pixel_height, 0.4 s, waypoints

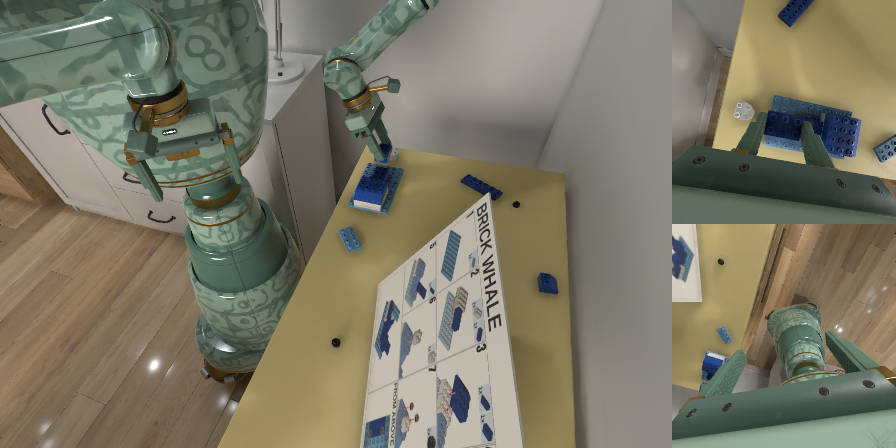R -236 374 436, 0 100 0, -97 0 -26, 110. L 72 571 754, 41 90 -15, -36 0 -93, 46. Base. Camera 646, -5 74 67, 100 7 0

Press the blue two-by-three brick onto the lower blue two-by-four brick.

R197182272 L382153062500500500489 B500500500
